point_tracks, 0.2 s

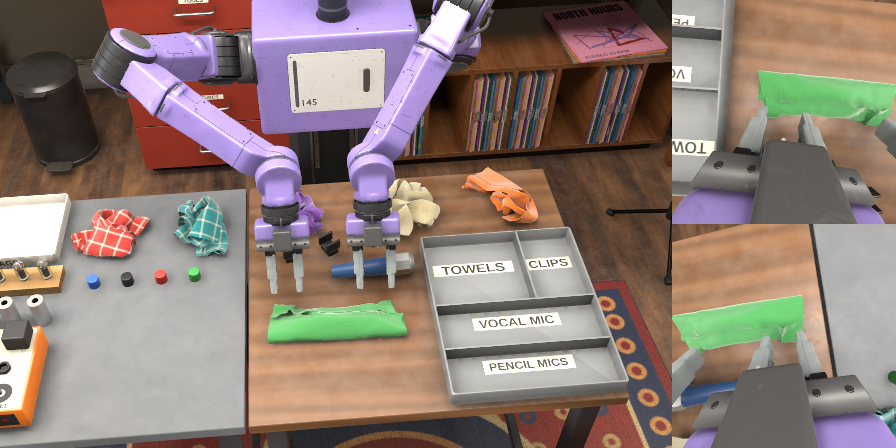R -90 110 1434, 6 96 28, -100 7 -4, 35. L 73 102 1439, 6 96 28, -100 4 8, 46. Base. Camera 1177, -2 -69 -72
0: (280.5, 220.3, 1.400)
1: (300.7, 282.2, 1.435)
2: (270.5, 284.5, 1.433)
10: (371.9, 215.9, 1.405)
11: (356.7, 279.5, 1.441)
12: (392.7, 278.4, 1.436)
base: (0.000, 0.000, 0.000)

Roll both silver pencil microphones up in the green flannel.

0: (268.8, 211.6, 1.384)
1: (290.0, 271.6, 1.431)
2: (259.7, 274.1, 1.428)
10: (372.2, 212.6, 1.384)
11: (354.7, 273.2, 1.436)
12: (392.6, 275.7, 1.420)
